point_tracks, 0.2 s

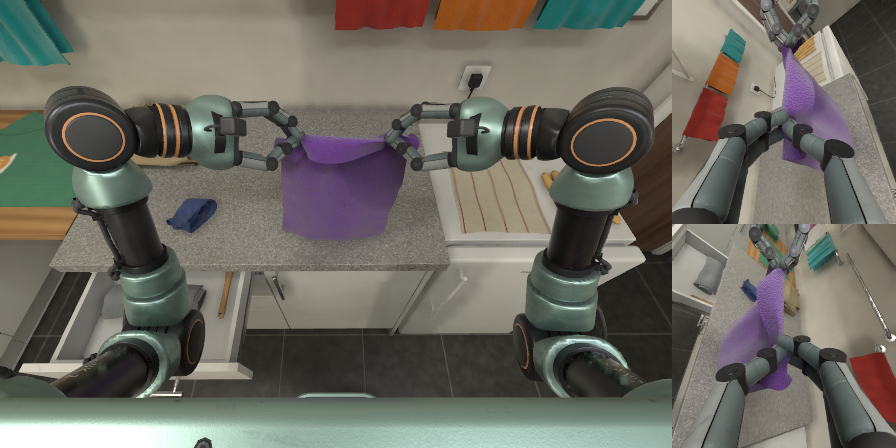R 93 -129 452, -76 -15 64, 0 -97 -23, 0, tips 0 -5 145, 12 0 145, -12 10 147. L -68 -131 451, 76 -15 63, -1 97 23, 0, tips 0 7 145, 12 -3 146, -12 -6 147. Base. Head 0 56. Camera 829, 0 -55 -83
0: (482.4, 134.0, 0.375)
1: (396.8, 143.9, 0.454)
2: (397.4, 130.1, 0.450)
3: (0.000, -0.005, 0.145)
4: (0.012, 0.000, 0.145)
5: (-0.012, 0.010, 0.147)
10: (207.1, 132.2, 0.375)
11: (289.6, 142.8, 0.454)
12: (289.2, 128.9, 0.449)
13: (0.000, 0.007, 0.145)
14: (0.012, -0.003, 0.146)
15: (-0.012, -0.006, 0.147)
base: (0.000, 0.000, 0.000)
head: (0.000, 0.980)

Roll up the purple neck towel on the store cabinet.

0: (484.6, 135.8, 0.371)
1: (397.7, 145.3, 0.450)
2: (398.4, 131.4, 0.445)
3: (0.000, 0.009, 0.137)
4: (0.012, -0.008, 0.141)
5: (-0.012, -0.004, 0.141)
10: (205.9, 134.0, 0.371)
11: (289.4, 144.2, 0.449)
12: (289.0, 130.2, 0.445)
13: (0.000, -0.008, 0.137)
14: (0.012, 0.006, 0.141)
15: (-0.012, 0.007, 0.141)
